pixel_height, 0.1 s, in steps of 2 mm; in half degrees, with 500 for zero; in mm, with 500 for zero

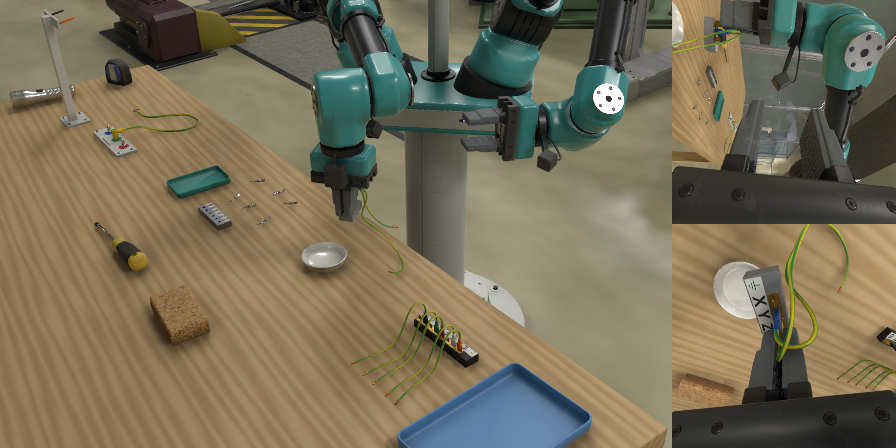R -25 641 1092, 0 100 0, 94 0 -34, 4. L 188 556 1164, -99 -5 -16, 4 -100 5, 34. Camera 1574, -3 53 85, 100 6 0

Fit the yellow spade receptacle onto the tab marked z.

R333220452500493500496 L470130509
